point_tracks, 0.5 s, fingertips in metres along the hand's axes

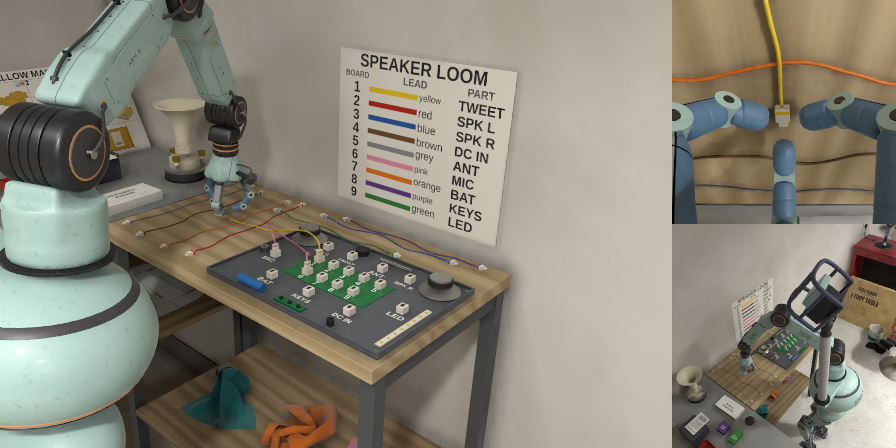R -265 -29 1547, -8 89 44, -95 7 -31, 26, tips 0 -21 132, 18 11 132, -18 11 133. Base. Camera 603, 2 -92 -39
0: (224.7, 163.9, 1.494)
1: (234.0, 210.1, 1.554)
2: (215.0, 211.4, 1.540)
3 thumb: (0.000, -0.021, 0.132)
4 index: (0.018, 0.011, 0.132)
5 middle: (-0.018, 0.011, 0.133)
base: (0.000, 0.000, 0.000)

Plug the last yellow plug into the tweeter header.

0: (225.3, 171.9, 1.502)
1: (234.7, 217.3, 1.563)
2: (215.8, 219.1, 1.547)
3 thumb: (0.000, -0.021, 0.133)
5 middle: (-0.019, 0.011, 0.133)
